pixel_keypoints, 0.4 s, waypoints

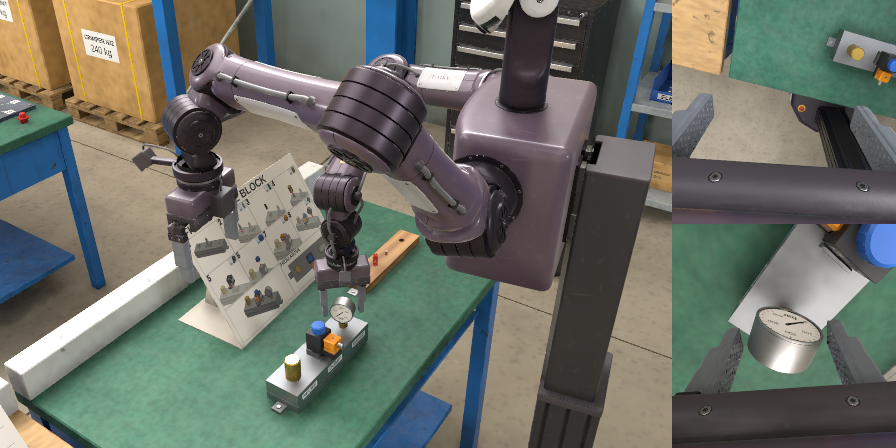R 15 180 1498, 2 84 54, -99 10 -12, 67. L -189 42 1045, 2 84 54, 41 -50 76, 110. Base. Camera 1064, -2 -84 -54

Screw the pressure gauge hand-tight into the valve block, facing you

R505556500516608517495640484 L364435500397507500349574500 B500500500
